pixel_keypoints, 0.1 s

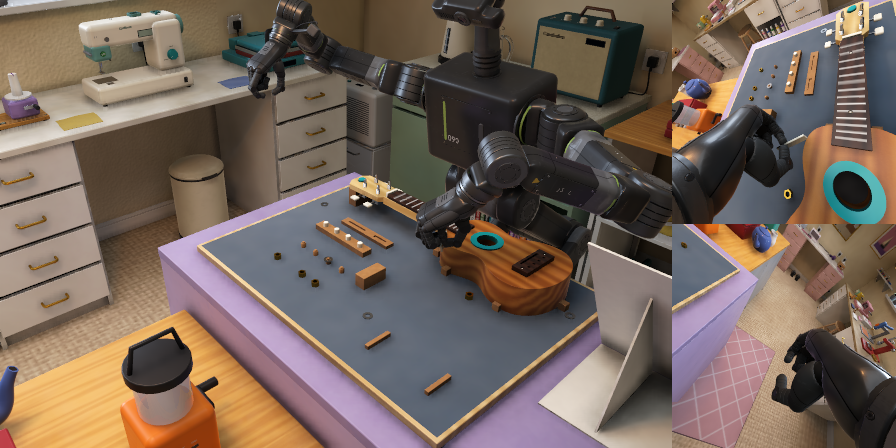R -172 -321 1541, 1 86 51, -76 33 -55, 10, tips 18 29 107, 18 65 107, 6 44 74, -10 40 66, -22 39 59. L 194 46 1112, 13 82 56, 97 3 -26, 0, tips 17 -38 106, 19 -52 108, 7 -45 63, -10 -42 56, -22 -42 51. Base. Camera 686, -1 -86 -51

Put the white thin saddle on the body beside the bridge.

R429240500438308501426313499t500500499i500500500m500500500r500500500l500500499 L631458468641546464630543468t501493497i501508495m500500500r500500500l500500500 B500500500
